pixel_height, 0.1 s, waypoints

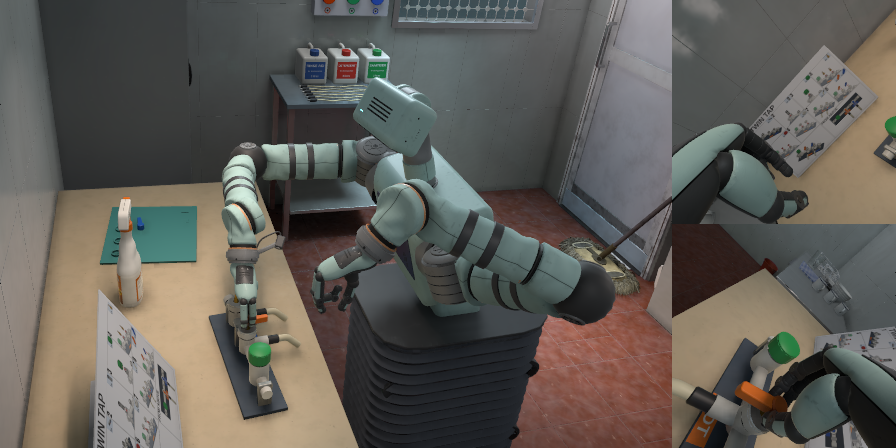R -108 860 1074, 0 100 0, 10 0 -100, 11, tips 13 27 104, 20 50 105, 5 50 105. L 46 641 847, 0 100 0, 96 0 28, 9, tips 12 -24 104, 13 -55 105, 6 -36 62. Base. Camera 973, 4 50 86, 100 -8 0

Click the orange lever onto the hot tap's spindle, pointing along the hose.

R247320107500501500489t502518494i498491497m500492497 L331305332500500500499t500500500i500500500m500500500 B500500500
